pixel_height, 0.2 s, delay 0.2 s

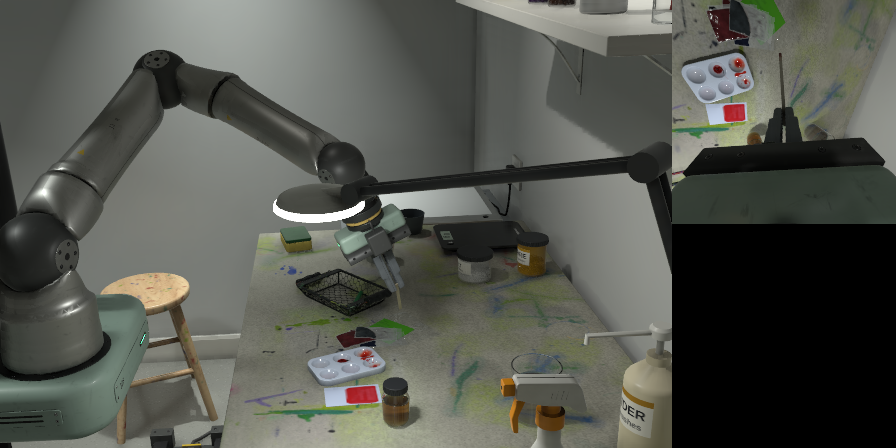R 75 527 1177, 36 93 7, 90 -37 24, 4. Base. Camera 698, -1 34 94, 100 4 0

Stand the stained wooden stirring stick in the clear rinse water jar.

R433256206453481483496
